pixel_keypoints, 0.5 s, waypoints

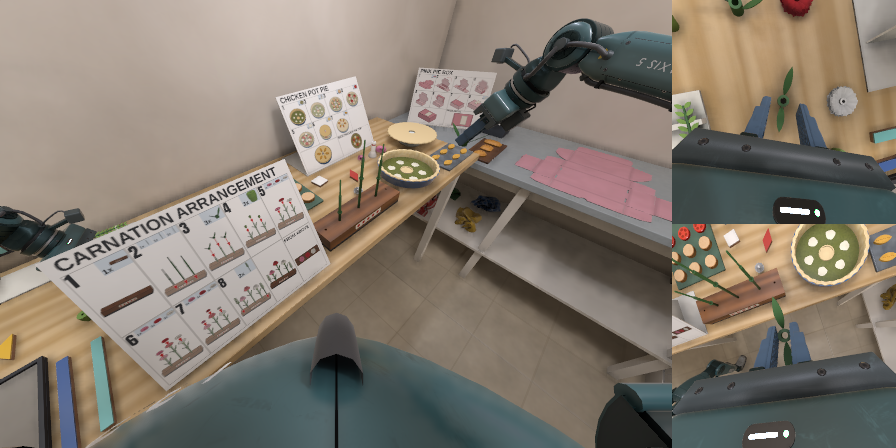R 304 -202 533, -30 31 90, 81 -42 41, 17. L -558 105 583, 47 49 73, 32 67 -66, 37. Base. Head 0 46. Camera 534, 0 -70 -72

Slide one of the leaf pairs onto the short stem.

R679308500624373503631368497 L237538543293579537299553535 B500500500
